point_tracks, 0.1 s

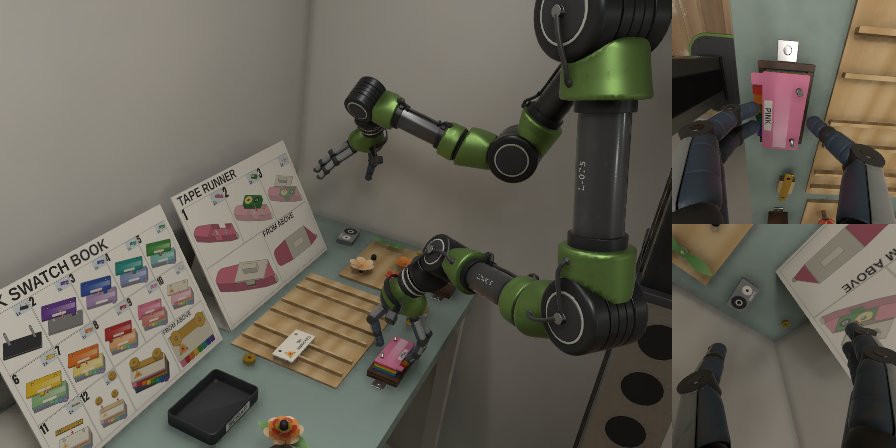R 23 -125 1646, -45 66 61, -82 -4 -57, 126, tips 0 -75 146, 12 74 147, -12 74 147. L 117 240 1319, -9 88 46, -88 -29 39, 52, tips 0 34 145, 12 -35 146, -12 -35 147. Base. Camera 1675, 9 -88 -46
0: (367.8, 136.2, 1.573)
1: (368.1, 174.5, 1.688)
2: (319.6, 169.8, 1.605)
3: (0.000, -0.075, 0.146)
4: (0.012, 0.074, 0.147)
5: (-0.012, 0.074, 0.147)
10: (403.1, 294.2, 1.264)
11: (378.4, 338.5, 1.333)
12: (411.5, 351.6, 1.305)
13: (0.000, 0.034, 0.145)
14: (0.012, -0.035, 0.146)
15: (-0.012, -0.035, 0.147)
base: (0.000, 0.000, 0.000)

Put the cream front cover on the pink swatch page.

0: (367.7, 136.3, 1.573)
1: (368.0, 174.5, 1.688)
2: (319.5, 169.9, 1.604)
10: (403.7, 290.8, 1.260)
11: (378.5, 335.3, 1.330)
12: (412.4, 348.7, 1.301)
13: (0.000, 0.035, 0.145)
